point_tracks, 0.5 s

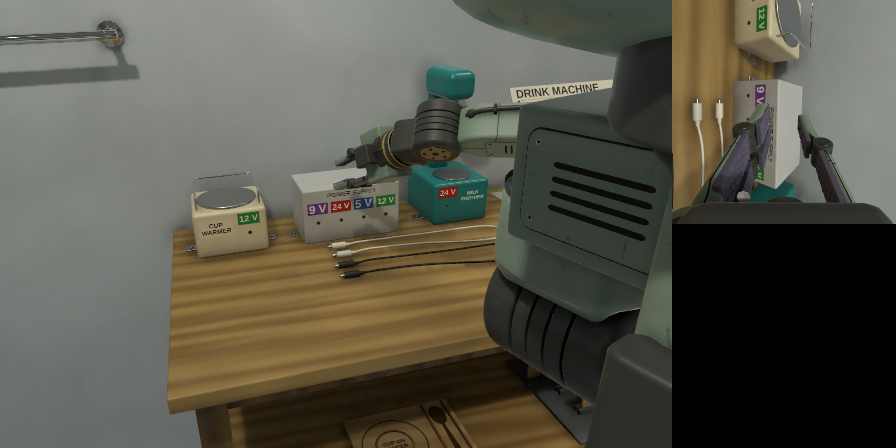R 19 -93 940, -50 15 85, -18 -98 7, 30. Base. Camera 458, -3 -92 -39
0: (384.7, 153.7, 0.838)
1: (348.2, 185.0, 0.938)
2: (343.1, 157.7, 0.941)
base: (0.000, 0.000, 0.000)

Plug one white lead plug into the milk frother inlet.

0: (380.1, 149.7, 0.849)
1: (347.3, 187.2, 0.947)
2: (341.5, 161.0, 0.955)
